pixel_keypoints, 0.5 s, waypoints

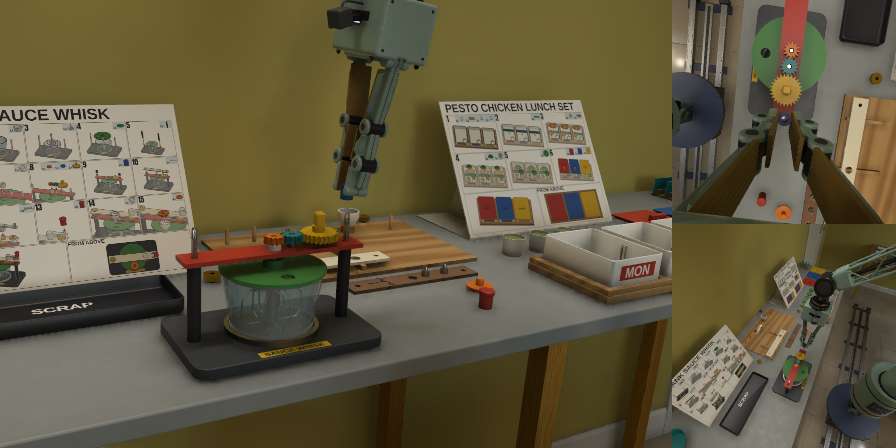R 23 -65 1019, -19 96 22, -47 -29 83, 17. Base. Camera 1303, 6 -96 -28

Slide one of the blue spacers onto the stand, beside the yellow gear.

R533314506519445511512440497 B500500500
